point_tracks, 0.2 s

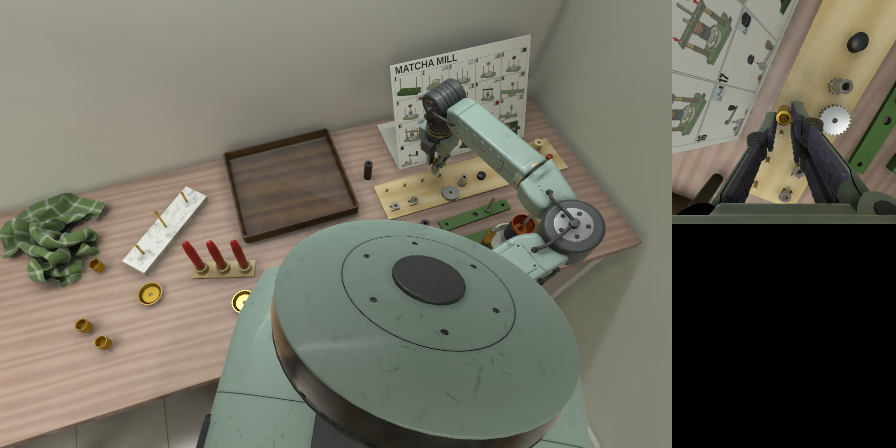R 260 -163 1104, 13 39 91, 68 63 -37, 16. Base. Camera 941, -1 -51 -86
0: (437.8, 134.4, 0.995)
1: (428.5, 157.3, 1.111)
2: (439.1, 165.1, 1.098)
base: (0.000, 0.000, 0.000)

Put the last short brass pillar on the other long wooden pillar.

0: (451.9, 130.5, 0.955)
1: (442.0, 155.3, 1.070)
2: (451.1, 162.4, 1.058)
